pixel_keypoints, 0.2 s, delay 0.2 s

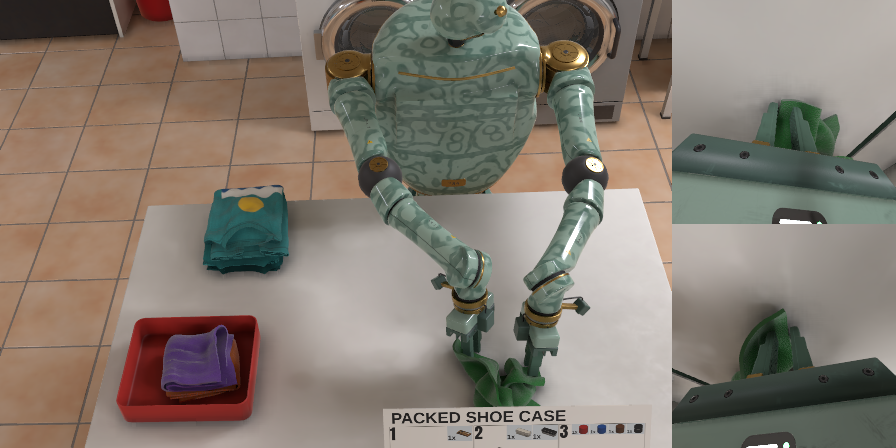R 276 256 1756, 12 82 56, 60 -51 62, 18. L 388 280 1717, -3 83 55, 6 55 -83, 18. Base. Camera 1455, -8 -71 -71

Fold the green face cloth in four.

R631622499629697500636683498 L702643499695721501692705497 B500500500
